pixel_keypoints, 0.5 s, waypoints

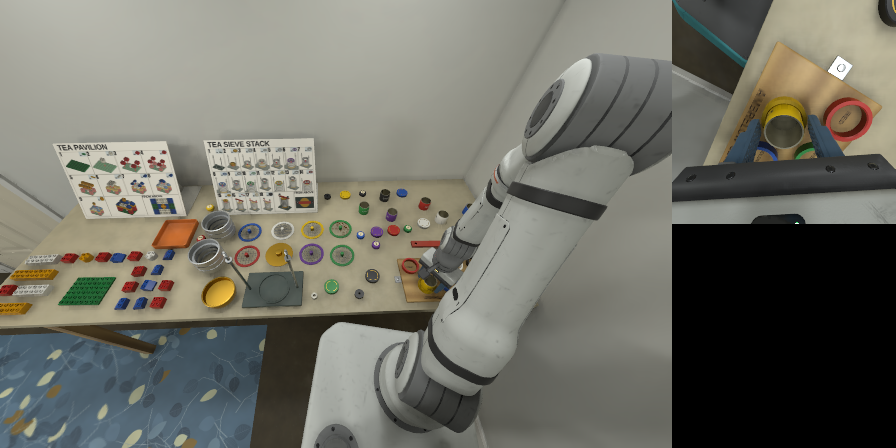R 305 188 731, 0 63 78, -60 -62 51, 56. Base. Head 8 51. Camera 731, 0 -63 -78

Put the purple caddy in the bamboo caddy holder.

R604534493600577495581551495 B500500500
